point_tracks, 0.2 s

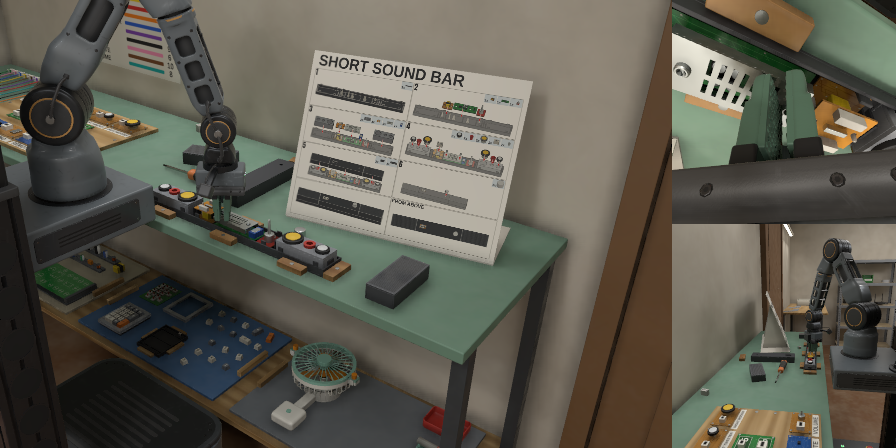R -236 -25 1437, -4 88 47, -100 -1 -6, 8. Base. Camera 695, 4 -89 -46
0: (219.3, 157.6, 1.381)
1: (228.4, 211.2, 1.438)
2: (214.8, 211.0, 1.436)
base: (0.000, 0.000, 0.000)

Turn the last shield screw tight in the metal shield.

0: (216.8, 157.4, 1.382)
1: (224.8, 212.2, 1.433)
2: (214.0, 209.6, 1.442)
